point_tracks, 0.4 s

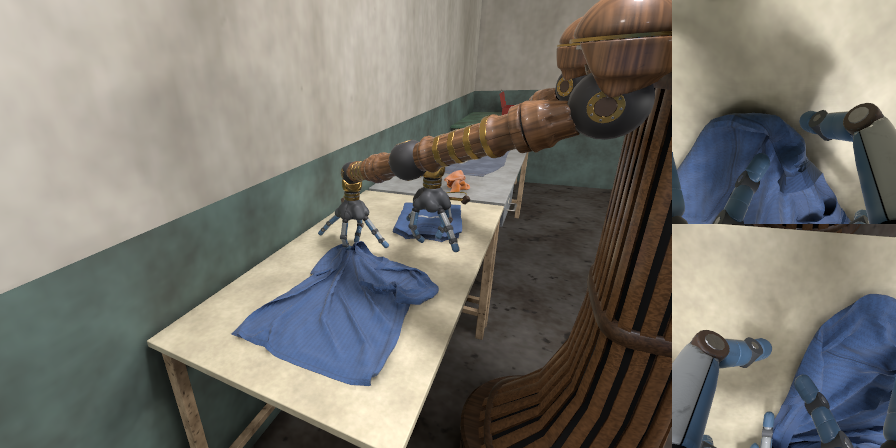R 326 42 1299, 6 92 39, -94 18 -28, 44, tips 0 -32 179, 146 0 157, 0 32 179, -144 0 159. L 65 74 1496, 2 94 33, 48 -30 82, 55, tips 0 37 179, 146 0 157, 0 -37 179, -143 0 160. Base. Camera 1492, -6 -92 -39
0: (430.4, 202.5, 1.252)
1: (437.0, 233.4, 1.307)
2: (420.9, 236.8, 1.290)
3: (0.000, -0.032, 0.179)
4: (0.146, 0.000, 0.157)
5: (0.000, 0.032, 0.179)
6: (-0.144, 0.000, 0.159)
10: (351.2, 212.8, 1.456)
11: (355.4, 238.4, 1.526)
12: (347.0, 244.7, 1.465)
13: (0.000, 0.037, 0.179)
14: (0.146, 0.000, 0.157)
15: (0.000, -0.037, 0.179)
16: (-0.143, 0.000, 0.160)
base: (0.000, 0.000, 0.000)

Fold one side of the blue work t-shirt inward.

0: (430.4, 202.5, 1.252)
1: (437.0, 233.4, 1.307)
2: (420.8, 236.8, 1.289)
5: (0.000, 0.031, 0.179)
6: (-0.147, 0.000, 0.157)
10: (351.1, 207.2, 1.447)
11: (355.5, 233.1, 1.517)
12: (347.0, 239.4, 1.455)
13: (0.000, 0.038, 0.179)
14: (0.145, 0.000, 0.158)
15: (0.000, -0.038, 0.179)
16: (-0.147, 0.000, 0.156)
